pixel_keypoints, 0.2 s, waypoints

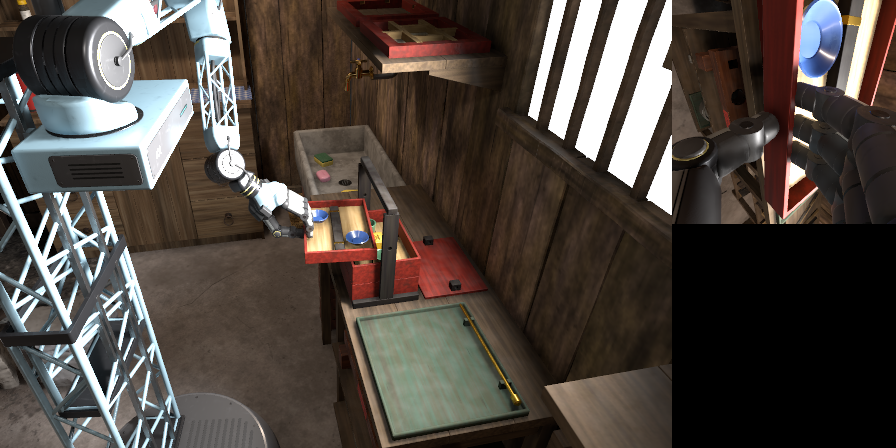R -93 13 1331, 68 57 46, 73 -60 -33, 6, tips 0 -17 175, 30 12 178, 0 13 178, -30 12 178. Base. Camera 937, -1 -83 -56

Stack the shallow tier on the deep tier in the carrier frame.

R440467499470507498474501500t500514495i500483491m500487494r500485493 B500500500
